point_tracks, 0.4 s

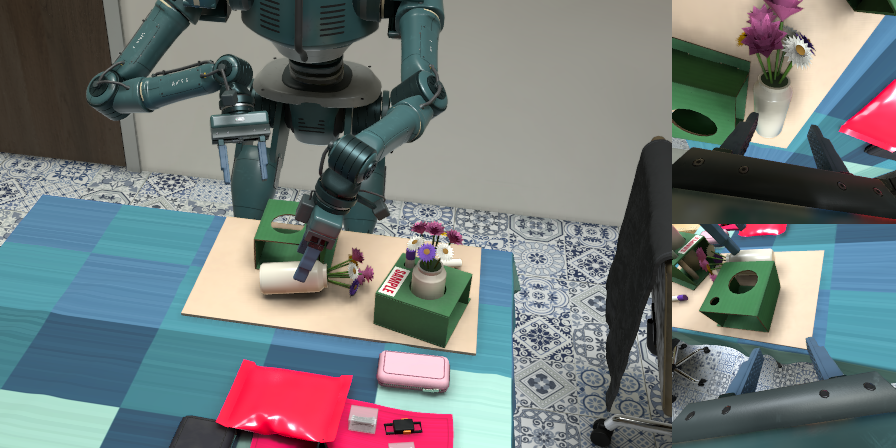R -174 -92 1617, 13 98 -14, -98 11 -18, 60. L -55 61 1400, -39 77 50, -4 53 -85, 69. Camera 962, 3 -81 -59
0: (237.4, 115.0, 1.633)
1: (265.3, 173.2, 1.624)
2: (223.8, 177.2, 1.609)
10: (329.8, 202.9, 1.340)
11: (300.2, 275.0, 1.363)
12: (304.3, 244.8, 1.438)

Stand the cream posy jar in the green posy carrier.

0: (237.5, 115.0, 1.633)
1: (265.4, 173.2, 1.624)
2: (223.9, 177.2, 1.609)
10: (332.1, 205.1, 1.343)
11: (303.8, 274.8, 1.375)
12: (306.6, 245.2, 1.441)
